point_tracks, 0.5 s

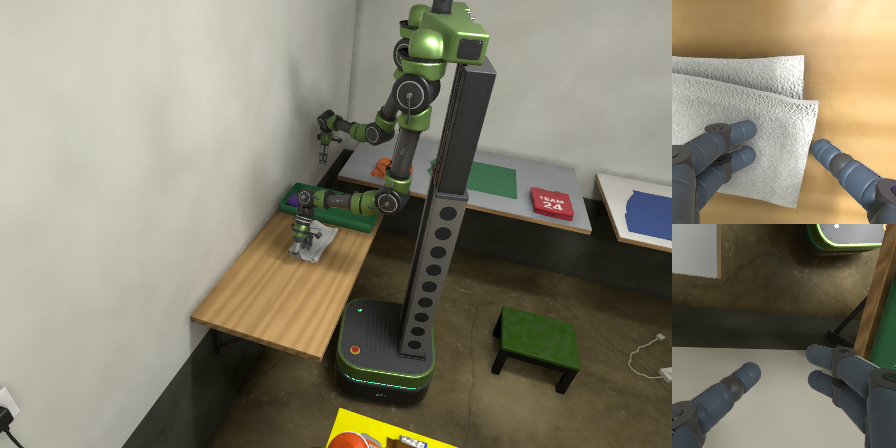R -65 -338 2299, -12 91 40, -9 39 -92, 36, tips 0 -27 146, 12 26 147, -12 26 147. L -136 111 1784, -1 74 67, -43 60 -68, 44, tips 0 31 146, 12 -30 147, -12 -30 147. Base. Camera 1959, 7 -82 -57
0: (325.2, 136.1, 2.251)
1: (323.2, 157.3, 2.325)
2: (322.1, 160.1, 2.273)
3: (0.000, -0.027, 0.146)
4: (0.012, 0.026, 0.147)
5: (-0.012, 0.026, 0.147)
10: (300.5, 228.7, 1.704)
11: (297.9, 255.4, 1.762)
12: (305.4, 245.3, 1.806)
13: (0.000, 0.031, 0.146)
14: (0.012, -0.030, 0.147)
15: (-0.012, -0.030, 0.147)
base: (0.000, 0.000, 0.000)

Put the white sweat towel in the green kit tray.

0: (325.0, 135.0, 2.262)
1: (323.3, 156.1, 2.336)
2: (321.7, 158.8, 2.284)
5: (-0.012, 0.026, 0.146)
10: (300.6, 231.7, 1.712)
11: (297.9, 258.2, 1.770)
12: (305.4, 248.1, 1.813)
